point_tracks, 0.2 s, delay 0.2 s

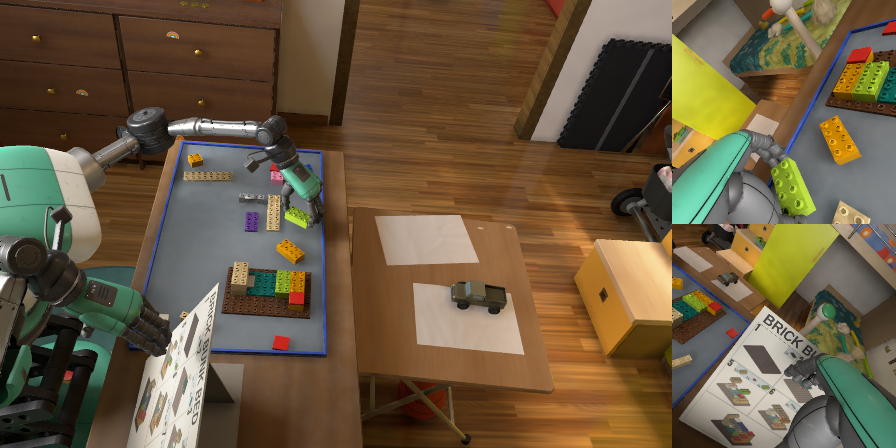R -329 171 893, -12 70 71, 99 6 10, 96, tips 15 -12 123, 21 106 124, 4 106 125, -13 107 122, -28 104 102. L -89 -23 1404, -12 70 71, -85 -44 29, 59, tips 15 -10 124, 23 -84 125, 6 -84 125, -10 -41 57, -22 -41 51. Base. Camera 1821, 11 -70 -71
0: (112.7, 284.7, 0.808)
1: (86.5, 330.7, 0.887)
2: (162.9, 333.8, 0.899)
3: (0.015, -0.012, 0.123)
4: (0.021, 0.106, 0.124)
5: (0.004, 0.106, 0.125)
6: (-0.013, 0.107, 0.122)
7: (-0.028, 0.104, 0.102)
10: (302.4, 176.9, 1.319)
11: (285.5, 206.8, 1.415)
12: (312.1, 220.7, 1.392)
13: (0.015, -0.010, 0.124)
14: (0.023, -0.084, 0.125)
15: (0.006, -0.084, 0.125)
16: (-0.010, -0.041, 0.057)
17: (-0.022, -0.041, 0.051)
base: (0.000, 0.000, 0.000)

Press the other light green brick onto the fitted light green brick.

0: (112.7, 284.8, 0.808)
1: (86.5, 330.9, 0.887)
2: (162.9, 333.9, 0.899)
10: (298.9, 188.7, 1.268)
11: (286.5, 217.9, 1.368)
12: (303.3, 234.0, 1.339)
13: (0.016, -0.027, 0.122)
14: (0.023, -0.076, 0.125)
15: (0.006, -0.076, 0.124)
16: (-0.010, -0.043, 0.056)
17: (-0.021, -0.042, 0.050)
